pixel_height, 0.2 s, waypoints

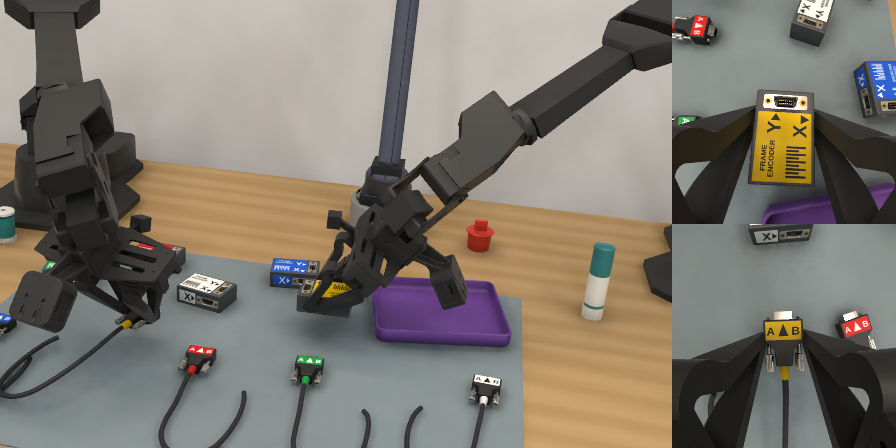R -184 479 839, 22 91 36, 89 -3 -45, 28. L 8 479 898, -61 78 13, 16 -4 99, 40. Camera 522, 2 40 92, 100 -6 0

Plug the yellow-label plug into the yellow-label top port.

R155296062492487489496 L328276072509503502496
